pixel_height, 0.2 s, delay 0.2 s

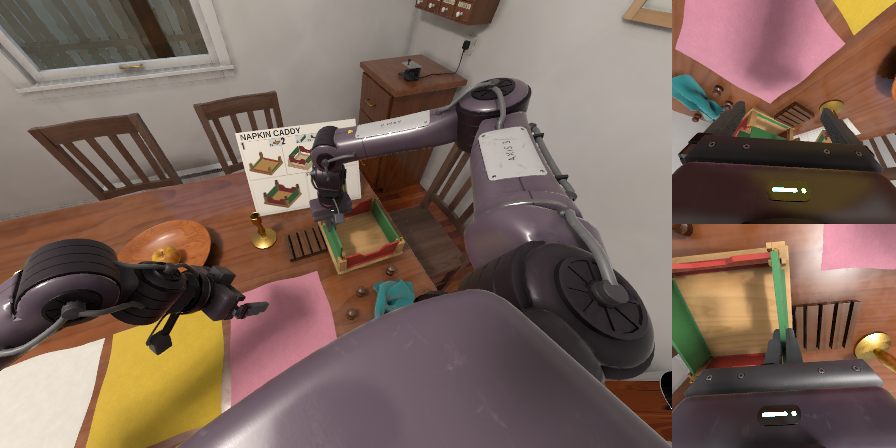R -14 564 424, 0 100 0, -94 0 -33, 5. L -207 489 187, 24 91 35, -83 0 56, 110. Base. Head -33 52. Camera 673, 0 79 61, 100 0 0

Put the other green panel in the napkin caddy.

R330228099500500500495 L242291184 B500500500
